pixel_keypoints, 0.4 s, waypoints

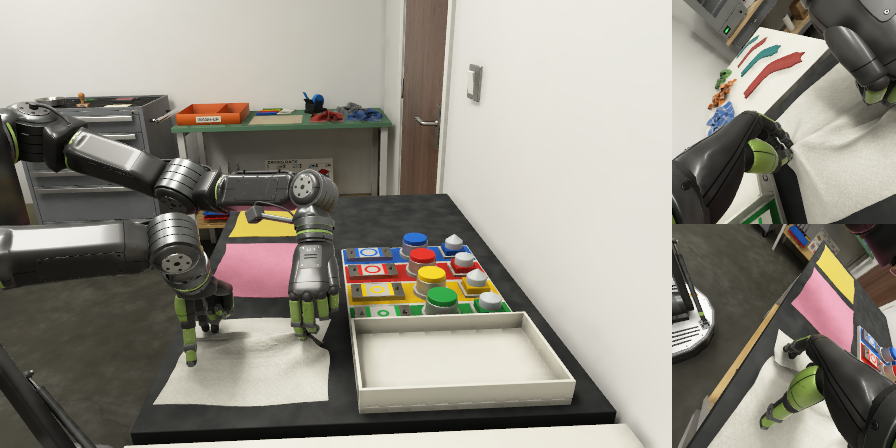R -220 191 779, 6 97 24, -1 -24 97, 96, tips 15 -12 123, 24 105 125, 6 100 125, -10 40 66, -21 39 60. L -43 168 769, 8 93 36, 7 -37 93, 0, tips 18 -47 123, 24 -60 125, 6 -42 123, -11 -43 56, -22 -41 51. Base. Camera 494, -2 -92 -38

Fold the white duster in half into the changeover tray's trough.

R359565523359692523376644520t500500500i500502500m501514499r500499499l500500500 L464554500t498494497i499505498m499501499r500500500l500500500
